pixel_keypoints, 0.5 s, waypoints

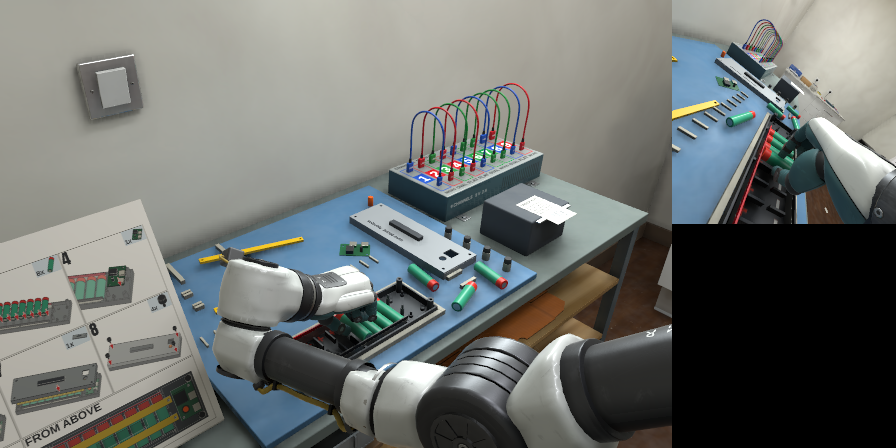R 25 144 834, 28 69 66, 73 -60 33, 5, tips 16 32 124, 16 60 125, 6 45 62, -10 43 56, -22 42 51. Base. Camera 595, -1 -86 -51

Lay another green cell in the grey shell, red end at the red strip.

R493566500509655499523634501t500496500i499504500m500500501r500500501l501499500
